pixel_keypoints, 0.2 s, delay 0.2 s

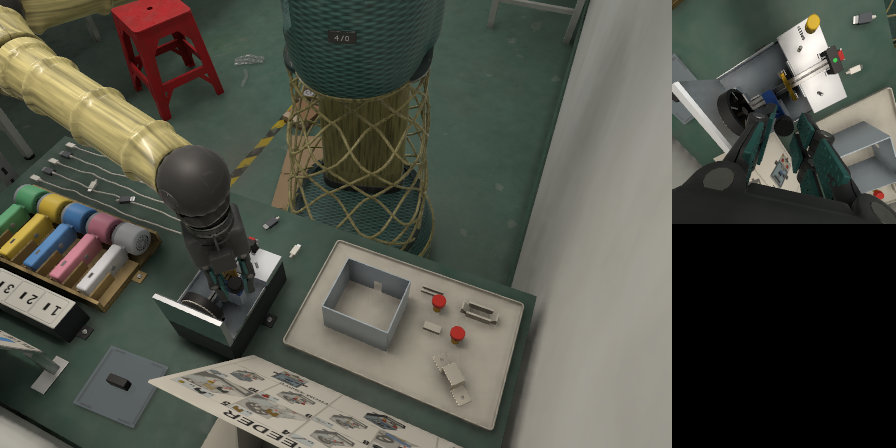R -164 87 784, 4 61 79, 94 -29 17, 29. Base. Camera 815, -4 -61 -79

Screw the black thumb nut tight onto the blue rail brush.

R380514501389588499405572502 B500500500
